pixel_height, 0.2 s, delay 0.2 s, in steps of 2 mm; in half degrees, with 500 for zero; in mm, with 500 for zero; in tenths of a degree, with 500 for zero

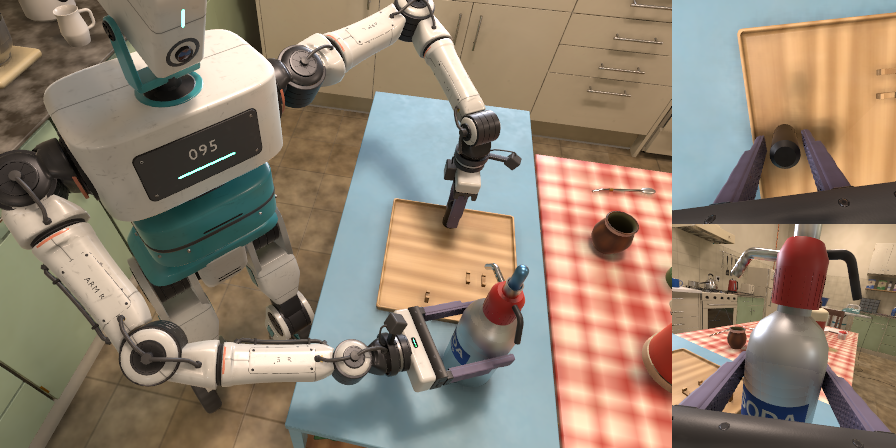R 273 728 346, 96 11 26, 26 0 -97, 96. L 284 822 699, 0 100 0, -15 0 -99, 51. Base. Camera 1677, 0 78 63, 100 0 0

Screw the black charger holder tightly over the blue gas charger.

R490331475500500500490 L451213426500500500460 B500500500
